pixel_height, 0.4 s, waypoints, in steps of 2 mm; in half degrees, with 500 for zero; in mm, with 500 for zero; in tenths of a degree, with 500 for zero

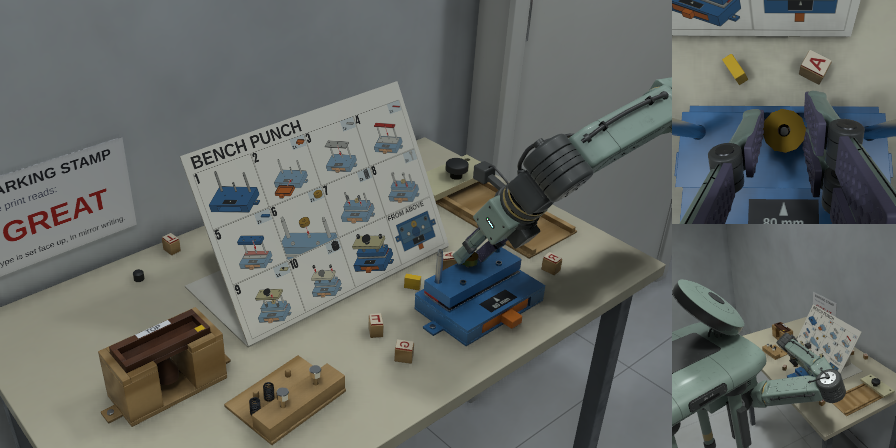R 206 763 1076, -34 84 43, 78 0 62, 27. Base. Camera 1657, 0 55 83, 100 1 0

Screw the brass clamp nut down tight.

R471249446500500500514 B500500500
